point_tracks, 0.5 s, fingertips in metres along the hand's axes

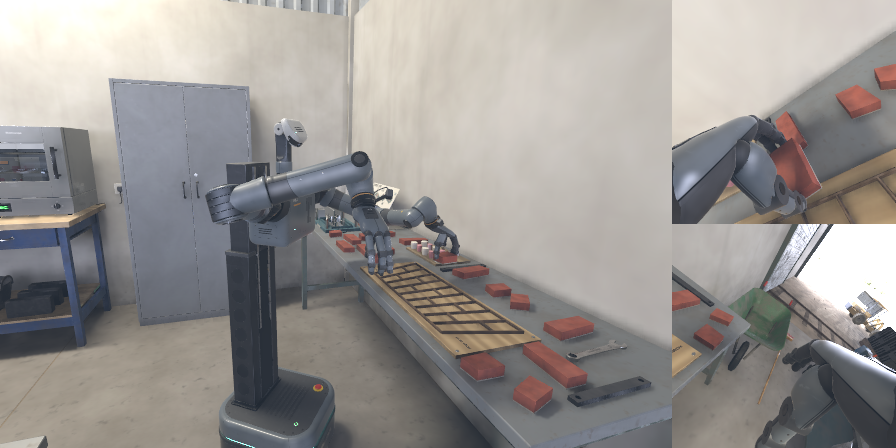R 100 92 865, -2 97 22, 26 22 -94, 96, tips 17 -13 122, 29 106 123, 6 107 125, -18 107 121. L 440 122 1391, -1 98 21, -91 8 -41, 69, tips 17 -4 124, 27 -89 125, 6 -89 124, -14 -43 56. Base. Camera 530, 1 -98 -22
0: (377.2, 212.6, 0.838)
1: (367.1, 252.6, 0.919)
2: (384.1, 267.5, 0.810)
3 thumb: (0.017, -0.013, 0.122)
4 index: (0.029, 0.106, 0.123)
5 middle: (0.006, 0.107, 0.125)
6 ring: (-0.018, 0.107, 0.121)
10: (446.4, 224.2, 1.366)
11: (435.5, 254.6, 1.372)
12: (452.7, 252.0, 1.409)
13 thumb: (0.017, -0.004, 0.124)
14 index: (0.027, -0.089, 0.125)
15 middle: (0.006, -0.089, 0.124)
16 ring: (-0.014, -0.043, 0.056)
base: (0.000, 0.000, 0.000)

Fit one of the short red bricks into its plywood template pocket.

0: (377.0, 212.6, 0.838)
1: (366.9, 252.6, 0.919)
2: (383.9, 267.5, 0.810)
10: (446.2, 223.8, 1.365)
11: (436.9, 254.1, 1.375)
12: (451.1, 251.9, 1.405)
13 thumb: (0.018, -0.027, 0.122)
14 index: (0.026, -0.077, 0.124)
15 middle: (0.006, -0.079, 0.123)
16 ring: (-0.013, -0.043, 0.056)
base: (0.069, -0.005, -0.141)
